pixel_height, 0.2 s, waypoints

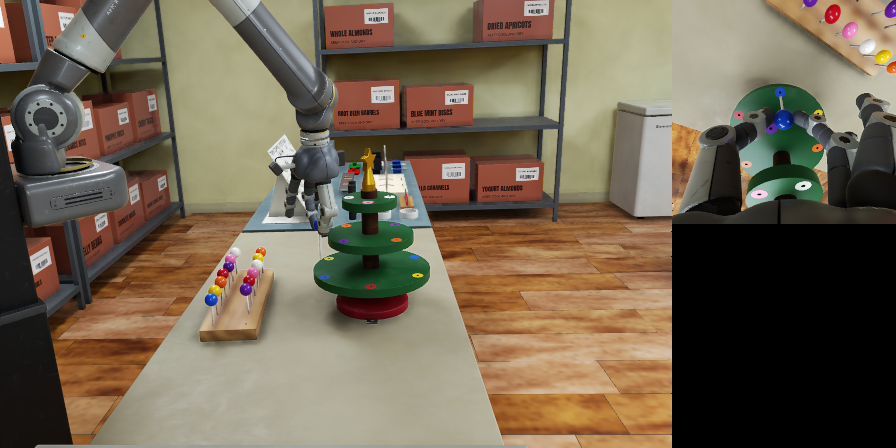R -53 356 1215, -1 100 9, -42 -9 90, 23, tips 0 -24 176, 30 101 173, 0 22 178, -30 100 173. Base. Camera 580, -1 28 96, 100 4 0

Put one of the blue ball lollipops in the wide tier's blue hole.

R321221224500500499486t500506498i500500500m500491497r500500500 B500500500
